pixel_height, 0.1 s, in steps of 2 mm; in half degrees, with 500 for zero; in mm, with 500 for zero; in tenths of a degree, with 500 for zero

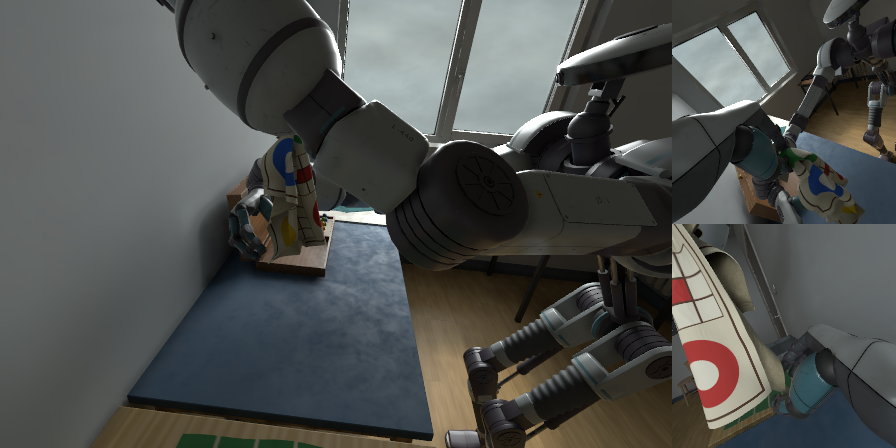R -118 356 589, 55 54 -64, -64 -22 -73, 44, tips 21 26 153, 30 90 155, 6 90 155. L -93 82 597, 15 97 21, -54 26 -80, 0, tips 21 -47 153, 30 -66 155, 6 -64 155. Base. Camera 1401, 3 44 90, 100 -7 0

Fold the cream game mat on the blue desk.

R272250519500500500490t500505500i500494500m500494500 L281114660500500500501t502485495i499509497m501506497 B500500500
